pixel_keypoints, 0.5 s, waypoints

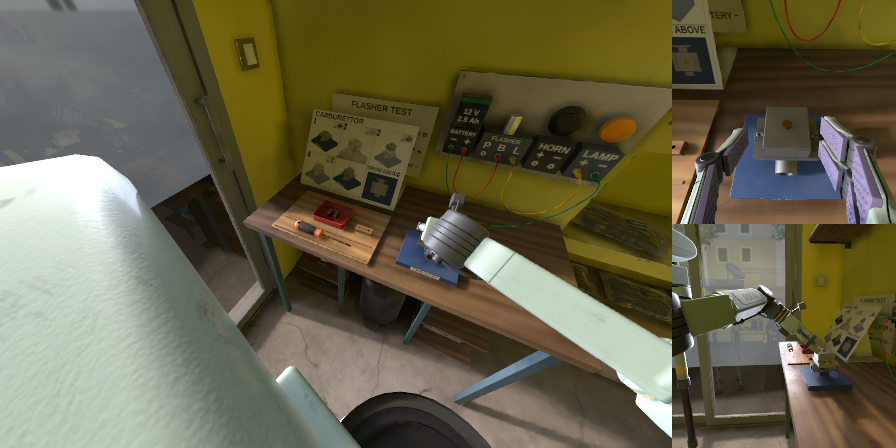R 268 21 578, 34 -1 94, 89 31 -33, 74. Base. Camera 1354, 0 -72 -69

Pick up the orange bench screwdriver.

R561473534541493514567488557 B500500500
